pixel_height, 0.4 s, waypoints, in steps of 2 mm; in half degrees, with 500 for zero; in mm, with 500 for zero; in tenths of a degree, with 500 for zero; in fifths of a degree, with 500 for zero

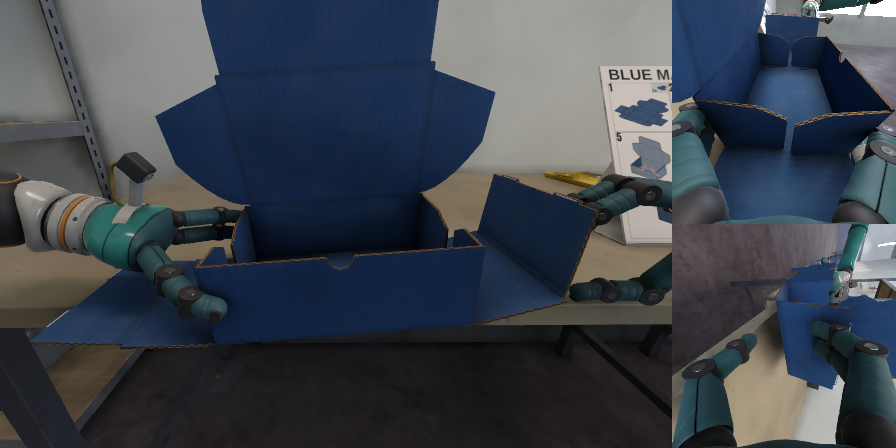R 238 131 235, -90 43 11, -42 -90 5, 60, tips 0 -39 146, 12 36 146, -12 40 146. L -98 146 270, 96 25 7, 7 1 -100, 126, tips 0 91 134, 12 -78 142, -12 -79 142. Base. Head 0 22. Camera 972, 0 37 93, 100 0 0

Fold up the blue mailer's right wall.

R548238428500489496503t500500500i500505501m500499500 L248258411499502500500t500483510i500523508m500514506 B500500500
